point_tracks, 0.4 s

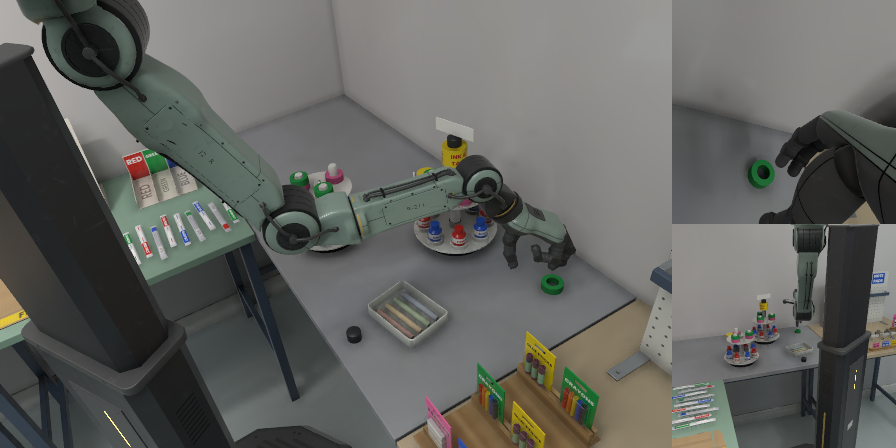R 405 74 1102, 13 77 62, 99 -8 -10, 57, tips 20 18 149, 31 94 150, 8 94 150, -13 48 80. Base. Camera 893, -14 -77 -62
0: (538.2, 213.6, 1.027)
1: (512.6, 260.4, 1.106)
2: (550.9, 257.8, 1.098)
3: (0.020, 0.018, 0.149)
4: (0.031, 0.094, 0.150)
5: (0.008, 0.094, 0.150)
6: (-0.013, 0.048, 0.080)
base: (0.000, 0.000, 0.000)

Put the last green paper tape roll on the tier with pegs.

0: (561.9, 222.4, 1.046)
1: (535.4, 266.4, 1.128)
2: (574.3, 266.7, 1.113)
4: (0.031, 0.093, 0.150)
5: (0.008, 0.093, 0.150)
6: (-0.013, 0.049, 0.079)
